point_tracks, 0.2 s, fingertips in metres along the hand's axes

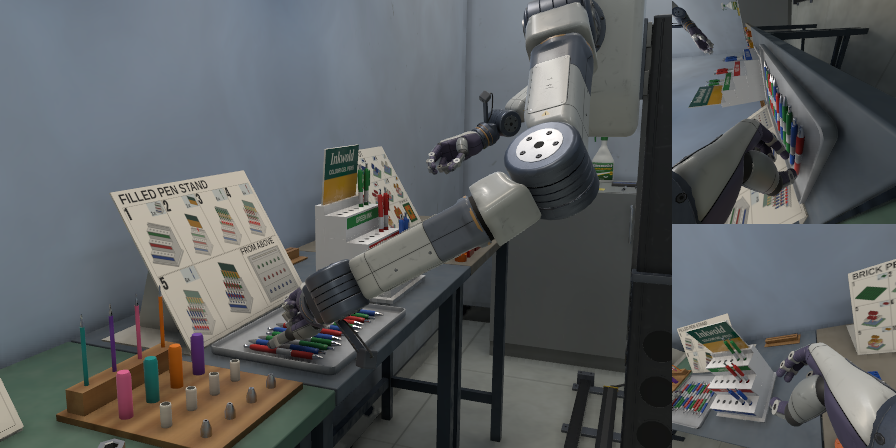R 268 -142 1665, -38 69 -62, -85 0 52, 30, tips 15 24 124, 24 69 126, 7 69 125, -10 40 66, -22 39 60. L -90 187 1084, -74 51 44, -42 16 -89, 7, tips 15 -31 125, 15 -62 126, 6 -44 74, -10 -40 66, -21 -39 59. Base. Camera 1221, -1 -99 -17
0: (455.1, 137.1, 1.739)
1: (451.7, 165.8, 1.651)
2: (432.8, 166.6, 1.678)
3 thumb: (0.015, 0.024, 0.124)
4 index: (0.024, 0.069, 0.126)
5 middle: (0.007, 0.069, 0.125)
6 ring: (-0.010, 0.040, 0.066)
7 little: (-0.022, 0.039, 0.060)
10: (334.1, 304.5, 1.031)
11: (275.5, 340.6, 1.072)
12: (283.7, 335.4, 1.096)
13 thumb: (0.015, -0.031, 0.125)
14 index: (0.015, -0.062, 0.126)
15 middle: (0.006, -0.044, 0.074)
16 ring: (-0.010, -0.040, 0.066)
17 little: (-0.021, -0.039, 0.059)
base: (0.000, 0.000, 0.000)

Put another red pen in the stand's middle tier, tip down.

0: (455.0, 137.1, 1.739)
1: (451.7, 165.8, 1.651)
2: (432.6, 166.7, 1.678)
3 thumb: (0.015, 0.023, 0.125)
7 little: (-0.021, 0.039, 0.060)
10: (333.6, 312.3, 1.032)
11: (275.1, 348.2, 1.073)
12: (283.3, 342.8, 1.097)
13 thumb: (0.015, -0.030, 0.125)
